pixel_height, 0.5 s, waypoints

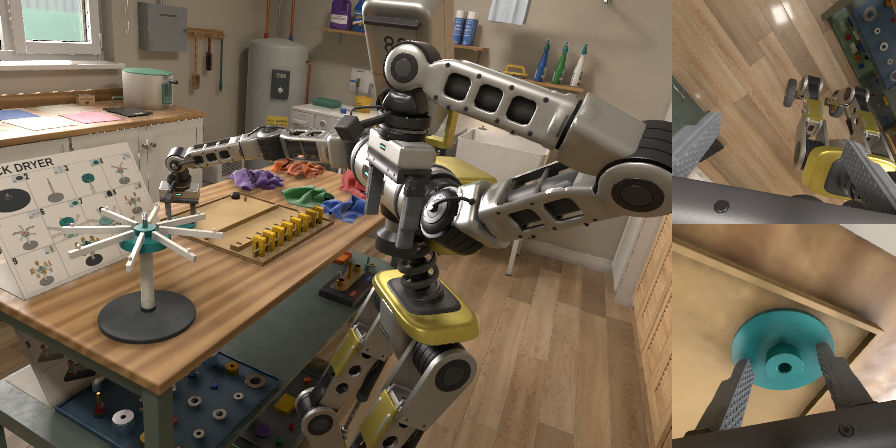R -417 604 1413, -4 97 24, -99 0 -16, 58. L 100 243 636, 0 100 0, -29 0 96, 110. Base. Camera 631, 4 37 93, 99 -11 0

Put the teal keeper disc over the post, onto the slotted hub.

R180218027500500500463 L386221388 B500500500
